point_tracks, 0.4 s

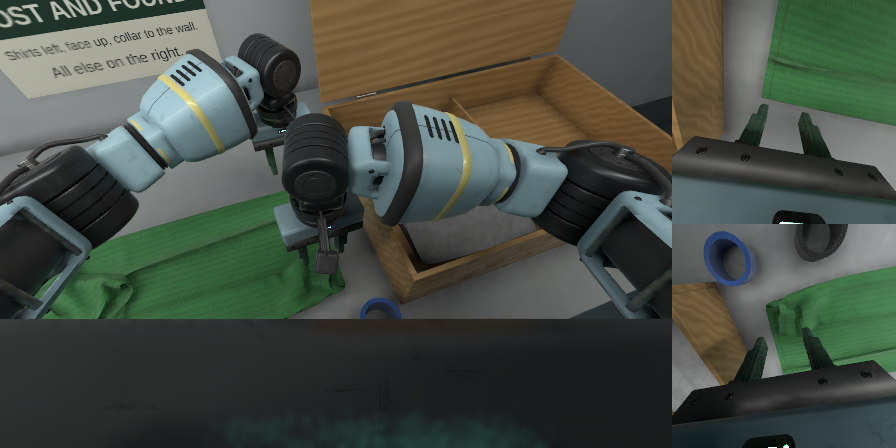R -23 44 502, -1 54 84, -93 30 -20, 49. L -101 -122 636, -1 54 84, -94 29 -20, 44. Base. Head 0 57. Camera 581, 0 -54 -84
0: (318.1, 207.0, 0.400)
1: (340.7, 243.2, 0.509)
2: (300.6, 256.7, 0.495)
10: (277.4, 114.6, 0.535)
11: (270.9, 167.4, 0.630)
12: (300.8, 159.7, 0.642)
base: (0.000, 0.000, 0.000)
head: (-0.001, 0.999)

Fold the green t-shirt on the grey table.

0: (333.4, 230.3, 0.465)
1: (348.6, 259.1, 0.573)
2: (313.1, 270.5, 0.558)
10: (296.8, 137.3, 0.584)
11: (286.3, 183.2, 0.677)
12: (313.9, 176.3, 0.691)
